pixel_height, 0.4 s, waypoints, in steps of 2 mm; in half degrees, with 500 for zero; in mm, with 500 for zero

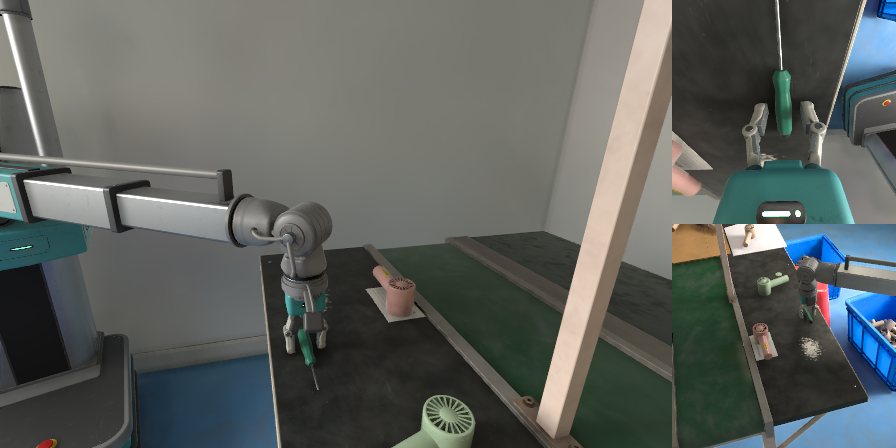R -44 348 450, 0 100 0, -97 0 -26, 36. Camera 1112, 0 31 95, 100 -1 0

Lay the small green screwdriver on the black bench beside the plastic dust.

R305342382500502500474
